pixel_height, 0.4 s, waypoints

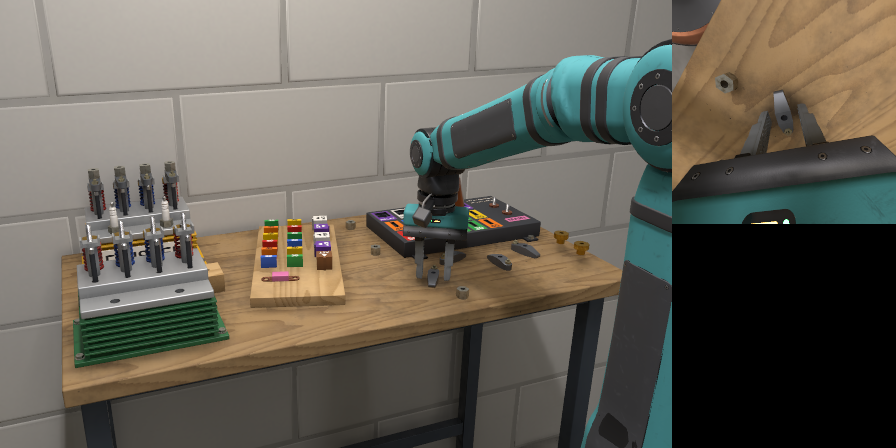R 175 513 1121, 0 100 0, -98 0 20, 38. Base. Camera 531, 0 35 94, 100 0 0

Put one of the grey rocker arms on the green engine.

R432270019499500500462 B500500500
